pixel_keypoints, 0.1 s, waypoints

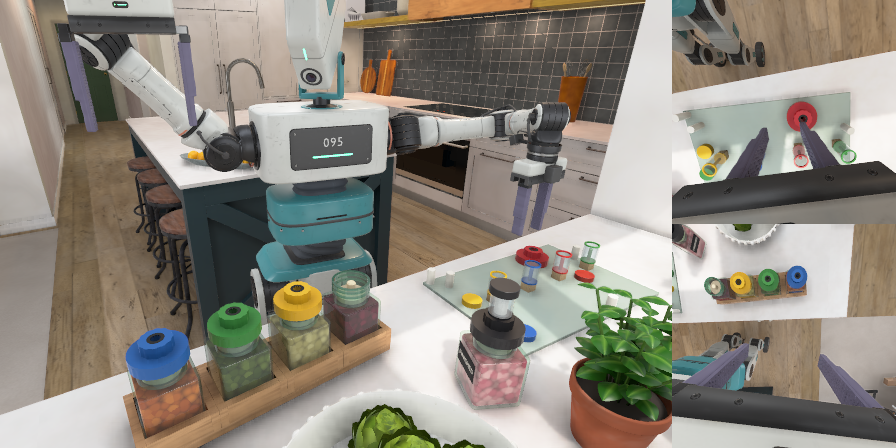R -291 -157 608, 0 92 39, -94 14 -32, 128. L 461 7 971, -1 92 39, 87 -18 45, 58. Base. Camera 500, 0 -92 -39

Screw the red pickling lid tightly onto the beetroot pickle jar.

R292213499359340499253348499 L704432536703496536686507531
